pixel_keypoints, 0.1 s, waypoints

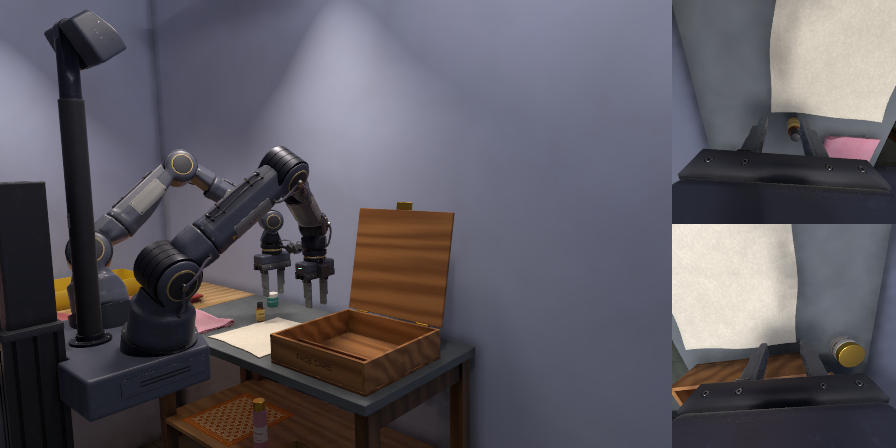R -57 223 1526, 3 99 12, 72 -11 69, 45. L -195 210 1667, 3 99 12, -72 10 -69, 45. Base. Camera 494, -3 -99 -12

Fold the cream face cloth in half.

R479567499472632500491622503 L436554499430614500448605503 B500500500
